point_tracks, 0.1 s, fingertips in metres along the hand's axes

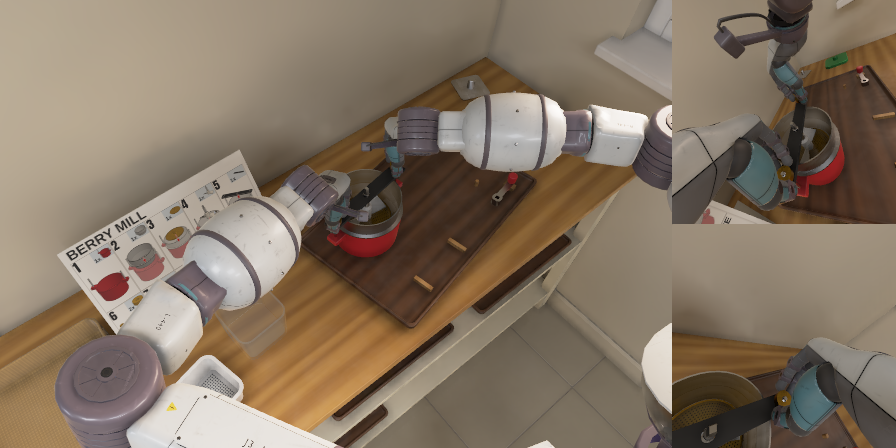R 140 -144 1274, 3 56 83, -2 -83 56, 25, tips 22 34 153, 33 78 155, 9 81 155. L -1 -14 1188, 2 57 82, -19 81 -55, 25, tips 24 -35 154, 34 -79 154, 9 -81 155. Base. Camera 1146, -2 -57 -82
0: (397.8, 125.2, 1.175)
1: (395.4, 169.0, 1.261)
2: (393.9, 154.5, 1.286)
3 thumb: (0.022, 0.034, 0.153)
4 index: (0.033, 0.078, 0.155)
5 middle: (0.009, 0.081, 0.155)
10: (333.0, 182.3, 1.089)
11: (332.4, 225.0, 1.175)
12: (336.4, 208.7, 1.200)
13 thumb: (0.024, -0.035, 0.154)
14 index: (0.034, -0.079, 0.154)
15 middle: (0.009, -0.081, 0.155)
base: (0.000, 0.000, 0.000)

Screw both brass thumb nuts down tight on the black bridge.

0: (398.8, 125.4, 1.175)
1: (399.6, 169.1, 1.261)
2: (390.5, 154.7, 1.287)
3 thumb: (0.022, 0.032, 0.153)
4 index: (0.033, 0.081, 0.155)
5 middle: (0.009, 0.084, 0.155)
10: (333.2, 182.4, 1.088)
11: (335.4, 225.4, 1.174)
12: (332.9, 207.4, 1.201)
13 thumb: (0.024, -0.033, 0.154)
14 index: (0.034, -0.083, 0.154)
15 middle: (0.009, -0.084, 0.155)
